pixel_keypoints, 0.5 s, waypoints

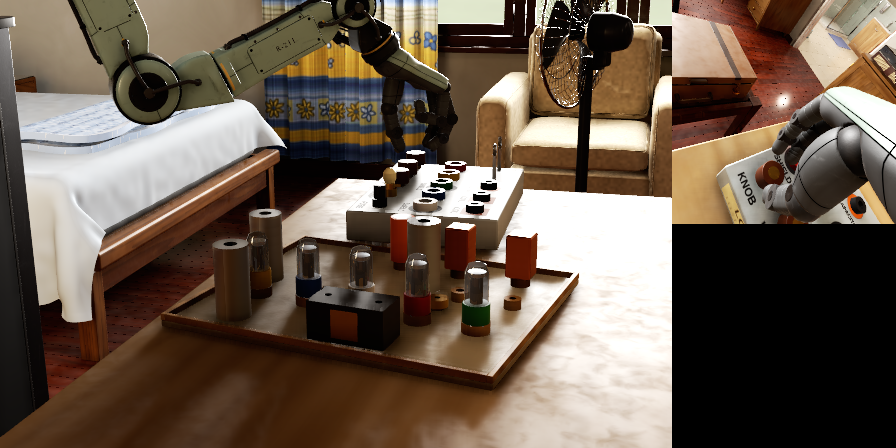R 134 -141 1665, 2 96 29, 94 -11 32, 36, tips 19 28 148, 31 83 150, 8 83 150, -13 49 75. Camera 433, -2 -96 -28

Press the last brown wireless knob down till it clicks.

R578269500566376501590373499t500506500i500493500m500494500r500500504
